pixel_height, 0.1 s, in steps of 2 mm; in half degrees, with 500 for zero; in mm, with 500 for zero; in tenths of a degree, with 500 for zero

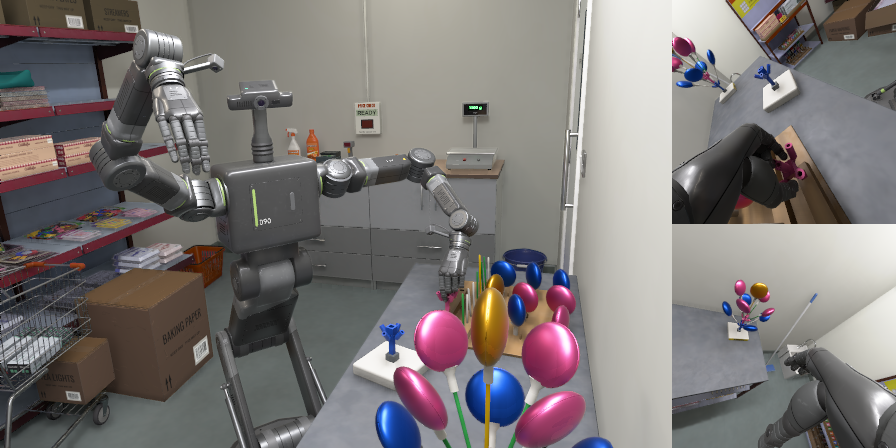R -263 138 937, 0 100 1, 48 1 -88, 96, tips 15 -12 123, 21 106 124, 4 106 125, -13 107 122, -28 104 102. L 299 657 1457, 0 100 0, 50 0 87, 18, tips 15 -24 125, 15 -71 126, 6 -43 74, -10 -40 66, -21 -40 59. Base. Camera 1547, -2 28 96, 100 6 0

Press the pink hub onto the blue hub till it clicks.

R193161704500500500500 L447294445500500500499t500500500i500500500m499500500r500500500l500500499 B500500500
